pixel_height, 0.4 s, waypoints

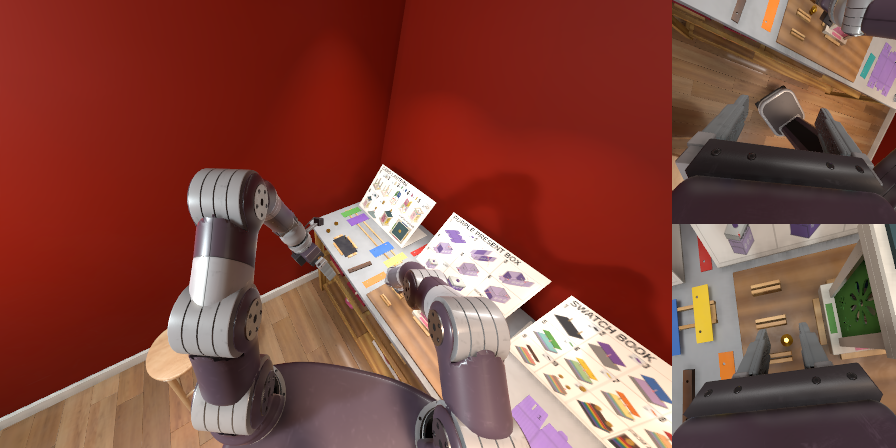R 321 876 492, 50 82 29, 49 1 -87, 42. L -47 622 421, 42 91 -2, 60 -29 -75, 94. Base. Camera 966, 0 71 71, 100 0 0

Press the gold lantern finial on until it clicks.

R409289061500500500490 L321266345500500500500 B500500500
